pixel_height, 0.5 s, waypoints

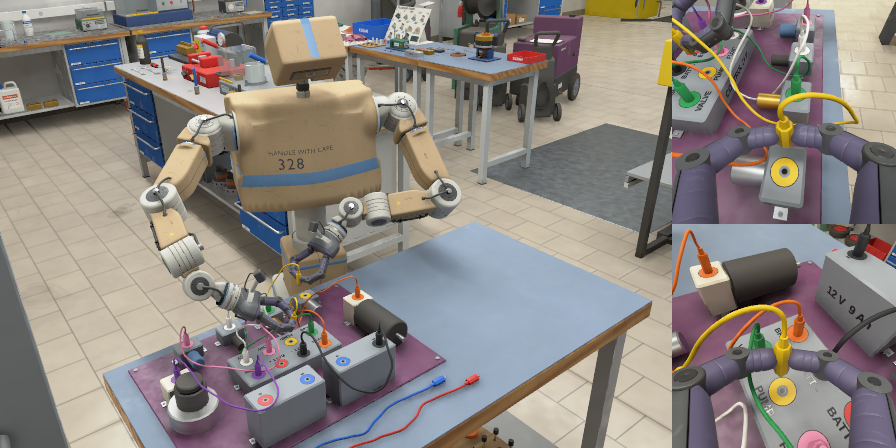R -128 810 1154, 86 50 8, 9 0 -100, 6, tips 0 -13 130, 0 10 130. L -134 814 1339, -61 50 -61, -71 0 70, 7, tips 0 13 130, 0 -11 131. Base. Camera 906, -2 44 90, 100 4 0

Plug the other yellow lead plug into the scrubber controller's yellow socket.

R292329074500500471494t500512493i500480488 L302286066500501500493t500490494i500519486 B500500500
